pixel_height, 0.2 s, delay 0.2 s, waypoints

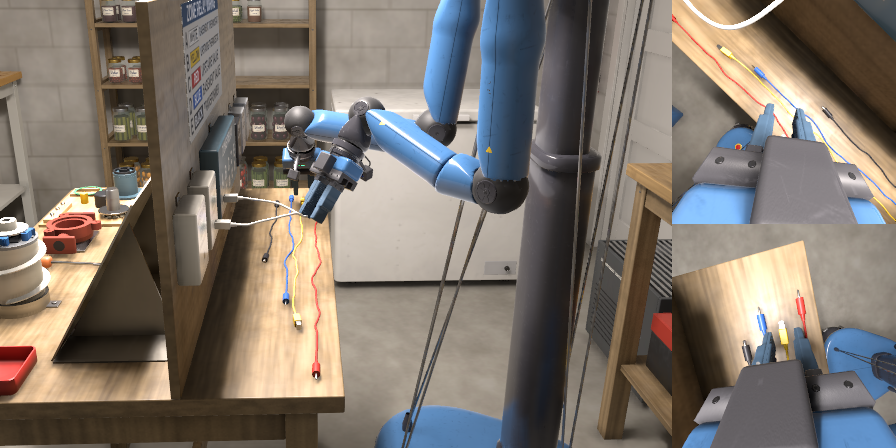R -81 556 1749, 1 89 46, 100 -1 0, 29. L -43 466 1309, -48 80 -37, -61 0 79, 29. Base. Camera 601, 0 35 94, 100 -1 0

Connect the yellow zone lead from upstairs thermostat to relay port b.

R301198017499500501500 L312212135499501500500 B500500500
